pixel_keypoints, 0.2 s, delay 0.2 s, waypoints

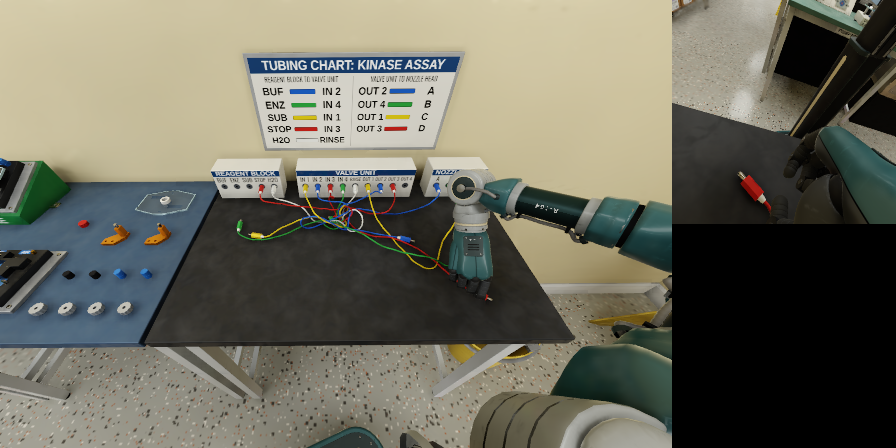R 310 134 556, 26 67 69, -23 74 -63, 10, tips 18 29 107, 18 65 108, 7 43 74, -10 40 66, -21 39 60. Base. Head -20 46. Camera 540, 0 -69 -72

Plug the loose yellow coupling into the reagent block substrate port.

R625538402604553462614576465t500500500i500501500m500501499r500501499l500500499 B499500500
